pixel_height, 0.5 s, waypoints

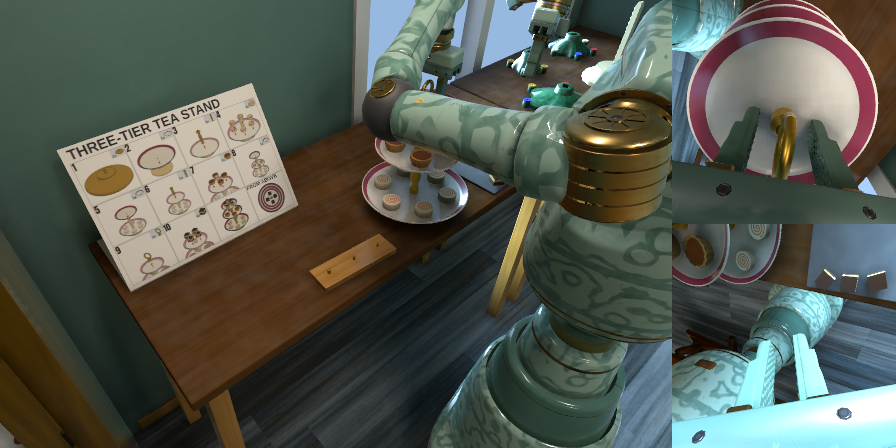R 423 458 1003, -21 91 -37, 46 42 78, 18. L 184 481 905, -1 100 -1, -79 0 62, 44. Base. Camera 752, 0 67 74, 100 0 0

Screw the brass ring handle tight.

R529070294 L425100274500437500524 B500500500
